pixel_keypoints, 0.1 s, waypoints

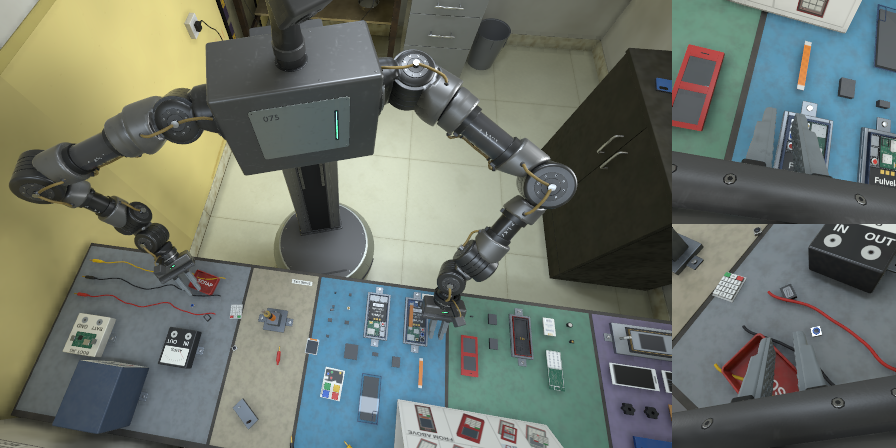R -465 212 1082, 43 82 38, -82 53 -21, 20. L 293 322 973, -7 88 47, -99 -12 8, 17. Base. Camera 1113, -3 -40 -91

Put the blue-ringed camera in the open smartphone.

R332569504360605504349616504 L607616501592661500604664500 B500500499
